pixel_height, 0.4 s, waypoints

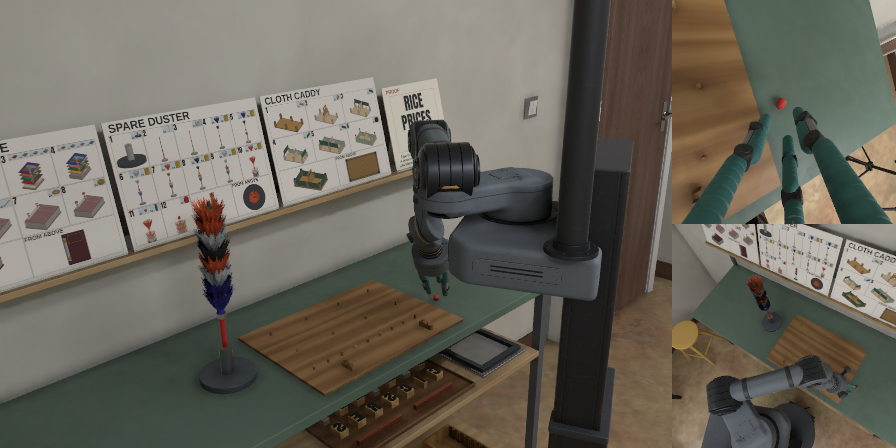R 253 823 1685, 18 82 54, 27 -57 77, 37. Base. Camera 888, -1 35 94, 100 4 0

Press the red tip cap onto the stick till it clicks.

R435287055500492500495 B500500500
